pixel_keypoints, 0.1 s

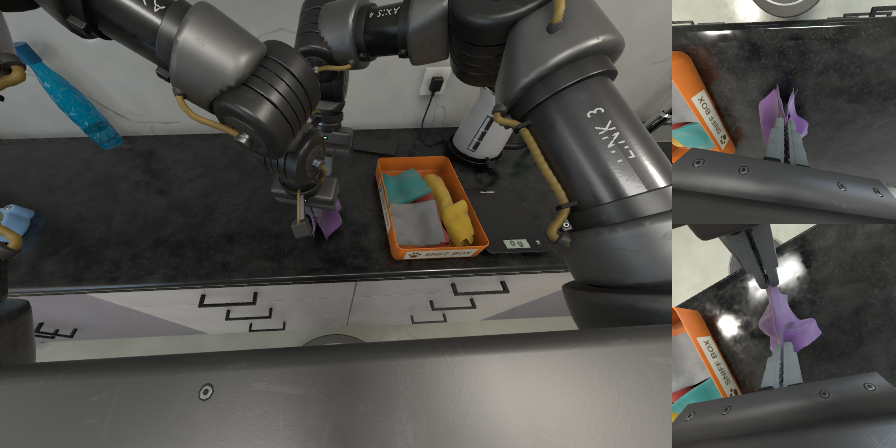R -28 -111 550, -6 78 62, -98 -16 11, 2. L -47 -31 496, 6 32 95, -98 -17 12, 3. Base. Head -3 56. Camera 522, 0 -56 -83

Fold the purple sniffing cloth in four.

R494351474493430474487428474 L461433469472475474479477473 B500500500
